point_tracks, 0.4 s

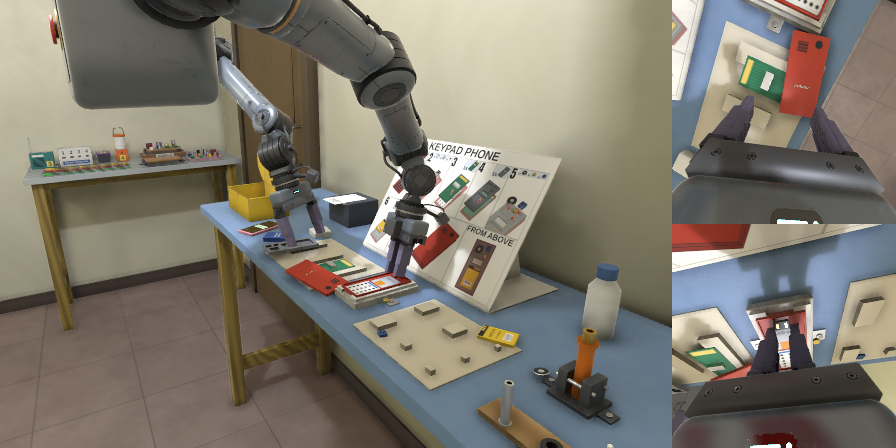R 136 103 1026, -21 96 17, 49 25 -84, 19. L -74 27 1101, 33 93 14, -72 34 -61, 80. Base. Camera 1382, -2 -95 -30
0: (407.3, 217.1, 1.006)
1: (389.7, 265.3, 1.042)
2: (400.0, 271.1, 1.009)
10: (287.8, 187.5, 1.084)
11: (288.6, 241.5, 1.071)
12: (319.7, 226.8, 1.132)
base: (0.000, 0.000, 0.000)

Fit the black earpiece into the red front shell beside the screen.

0: (407.1, 218.6, 1.006)
1: (390.2, 267.1, 1.040)
2: (399.0, 272.1, 1.012)
10: (287.9, 187.4, 1.084)
11: (288.7, 241.4, 1.071)
12: (319.8, 226.7, 1.132)
